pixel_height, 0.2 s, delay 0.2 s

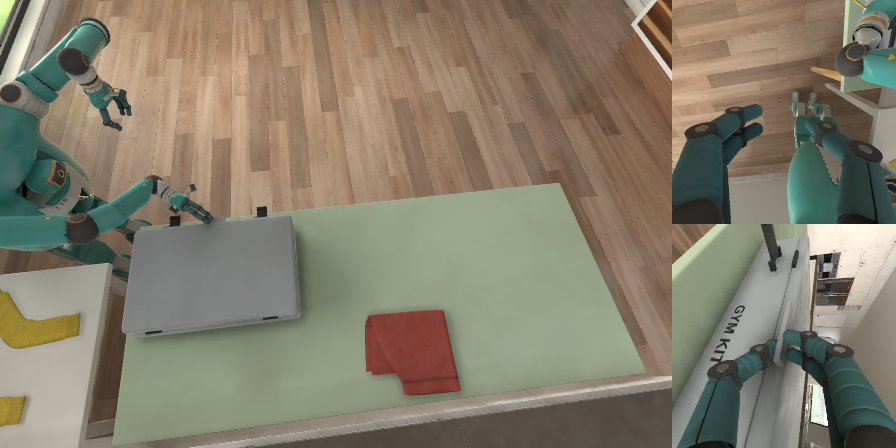R -480 1147 542, 83 27 -48, 24 -96 -14, 3, tips 0 -13 145, 12 7 146, -12 8 146. L -734 907 809, 0 100 1, -8 1 -100, 47, tips 0 33 146, 12 -32 147, -12 -32 147. Base. Camera 1269, 0 91 42, 100 0 0

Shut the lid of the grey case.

R206218122500500500508t500495500i500505500m500505500 L120118362500500500501t500500500i500500500m500500500 B500500500
